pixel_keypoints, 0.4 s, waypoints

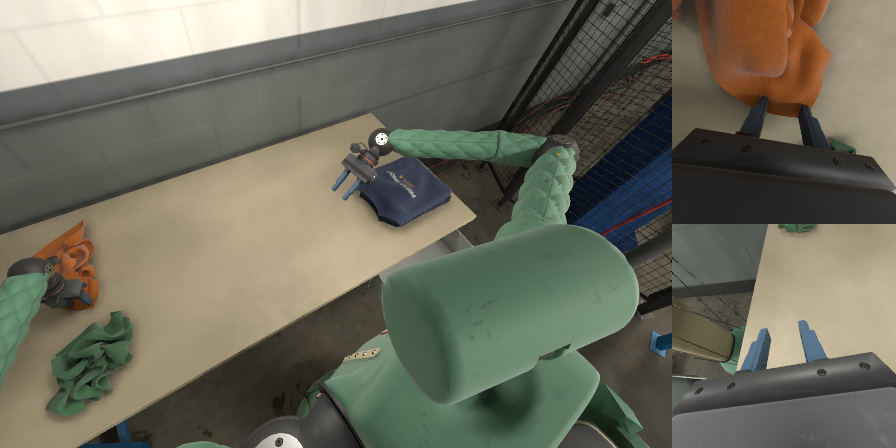R 15 -105 1013, -64 76 11, -69 -63 35, 40. L -810 248 968, -9 57 82, 98 -9 17, 43. Base. Camera 1828, 9 -56 -82

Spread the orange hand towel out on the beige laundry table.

R527409500 L221594506255615505236619506 B500500500
